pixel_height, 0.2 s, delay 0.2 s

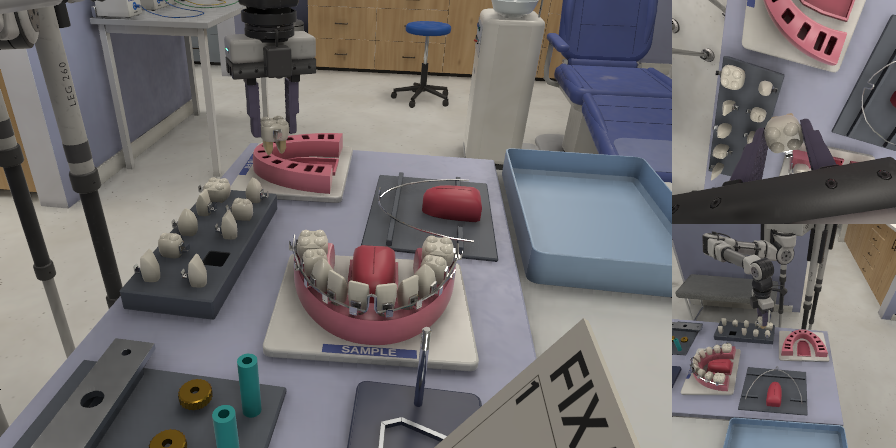R -85 254 725, -1 100 -1, 93 1 35, 40. Base. Camera 414, 0 49 87, 100 -1 0

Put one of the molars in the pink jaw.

R296113157500536500492
